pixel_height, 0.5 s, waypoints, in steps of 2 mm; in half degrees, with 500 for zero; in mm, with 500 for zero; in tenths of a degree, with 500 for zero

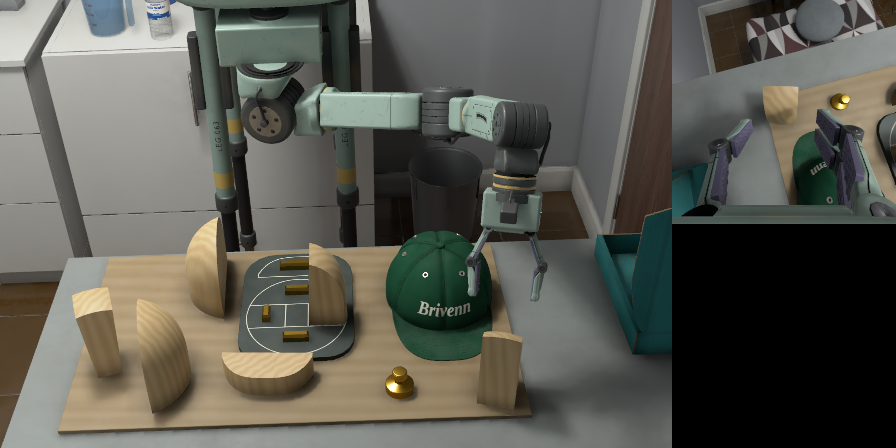R 221 909 1034, -9 89 -45, -97 3 25, 79. Base. Camera 1898, -2 60 80, 100 4 0

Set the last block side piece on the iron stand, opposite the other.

R500353450498502503500 B500500500
